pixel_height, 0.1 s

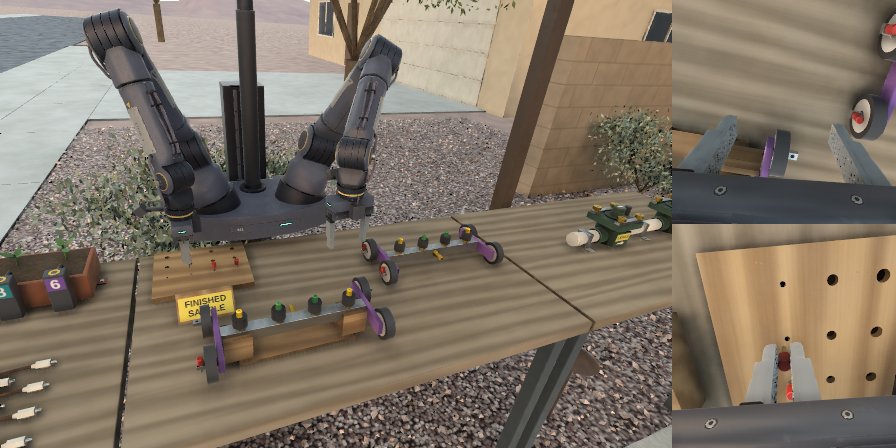R -355 569 833, 0 100 0, -36 0 93, 11. L 58 486 830, 0 100 0, 88 0 47, 82. Base. Camera 641, 3 47 88, 100 -6 0

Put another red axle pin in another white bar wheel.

R184248109500500500496 L346238155 B500500500
